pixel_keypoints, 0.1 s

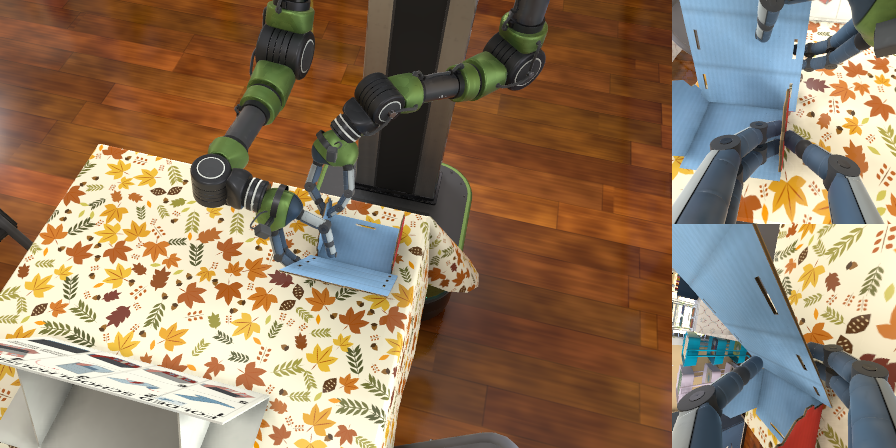R -36 62 1234, 59 76 26, -77 44 46, 47, tips 0 -32 145, 12 31 146, -12 34 147. L -16 -31 1322, -13 97 19, -98 -16 14, 0, tips 0 6 145, 12 -7 146, -12 -7 146. Base. Camera 1113, 3 -60 -80

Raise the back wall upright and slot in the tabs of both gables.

R445453510495520504470544497t500500500i500500500m500495499 L499388502486477502496480502t500477487i500519490m500521489 B500500500
